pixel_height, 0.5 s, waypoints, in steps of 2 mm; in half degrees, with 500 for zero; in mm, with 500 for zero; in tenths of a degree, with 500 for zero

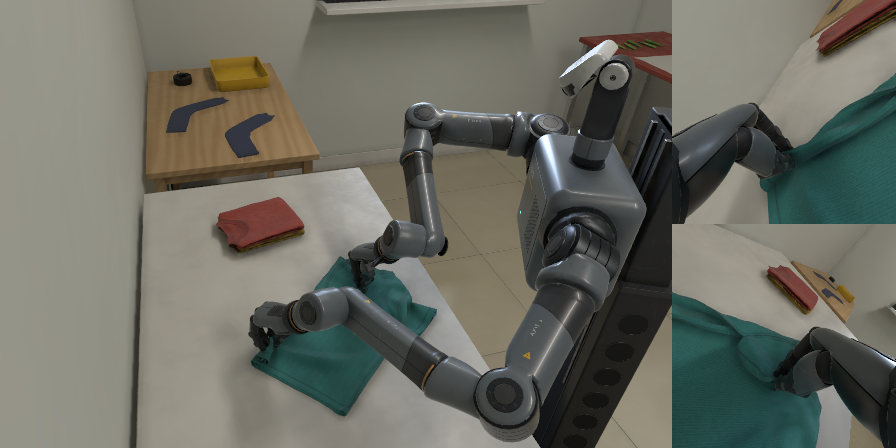R 78 851 952, 0 100 1, -59 -1 81, 0, tips 16 38 125, 24 51 125, 6 50 126, -13 47 121. L -124 859 777, -15 98 9, 85 18 -50, 0, tips 16 -34 124, 24 -49 124, 6 -49 125, -13 -48 121. Base. Camera 1671, 1 58 81, 100 -2 0

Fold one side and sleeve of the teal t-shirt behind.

R363285407500502500501t502518494i499490496m500495497r500500500 L271338405t501484495i499507497m500504498r500500500 B500500500
